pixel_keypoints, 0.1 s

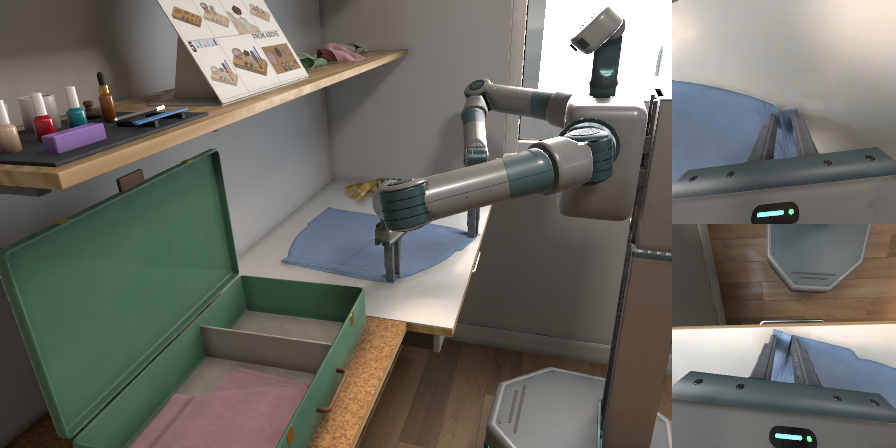R 467 28 1768, 6 92 38, -52 36 -78, 26. L 168 149 1523, 6 93 38, -52 35 -78, 26. Base. Camera 738, -7 -92 -38

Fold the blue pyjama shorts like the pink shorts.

R636463498636510496633515501 L556519502554579505559570500 B500500500
